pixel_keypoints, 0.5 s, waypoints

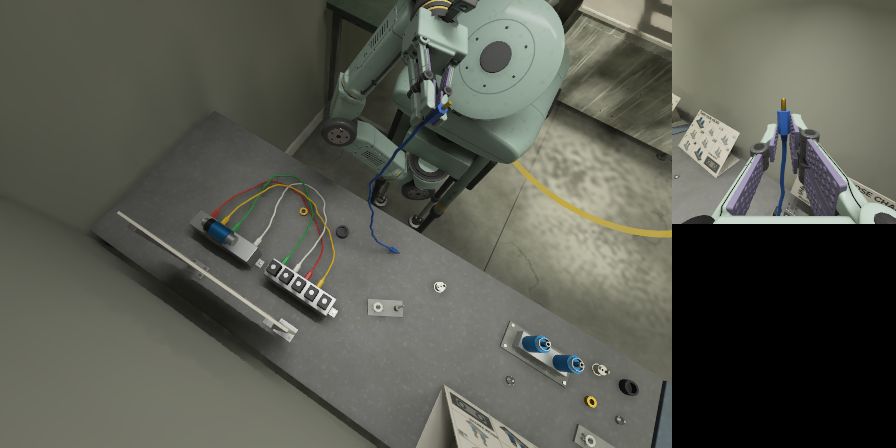R 134 -160 425, -13 94 -30, -94 -21 -25, 14. Base. Camera 968, 7 -36 -93

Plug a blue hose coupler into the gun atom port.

R596232499600333495587326503 B500500500
